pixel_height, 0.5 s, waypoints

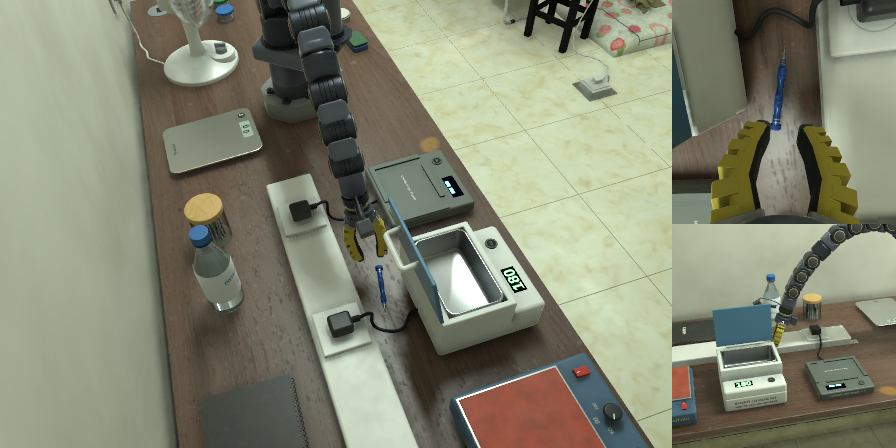R -5 770 583, 16 94 -31, -99 14 -9, 24. Camera 854, -6 76 64, 100 8 0

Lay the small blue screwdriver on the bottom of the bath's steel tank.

R374256062501502508498
